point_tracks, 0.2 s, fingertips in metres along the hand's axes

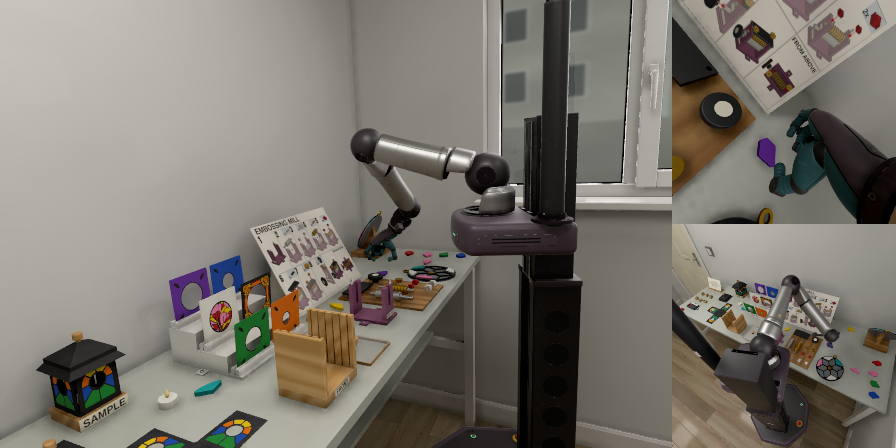R 173 143 1599, 11 94 33, -96 1 28, 28, tips 16 17 107, 16 77 108, 6 43 74, -10 40 66, -22 40 59. Base. Camera 485, -6 -98 -18
0: (378.5, 231.3, 1.560)
1: (387.2, 261.1, 1.592)
2: (374.7, 261.0, 1.606)
3 thumb: (0.016, 0.017, 0.107)
4 index: (0.016, 0.077, 0.108)
5 middle: (0.006, 0.043, 0.074)
6 ring: (-0.010, 0.040, 0.066)
7 little: (-0.022, 0.040, 0.059)
base: (0.000, 0.000, 0.000)

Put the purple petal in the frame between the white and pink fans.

0: (376.7, 236.8, 1.566)
1: (385.8, 266.6, 1.596)
2: (373.8, 265.8, 1.615)
3 thumb: (0.016, 0.018, 0.107)
4 index: (0.015, 0.077, 0.108)
6 ring: (-0.010, 0.040, 0.065)
7 little: (-0.021, 0.040, 0.058)
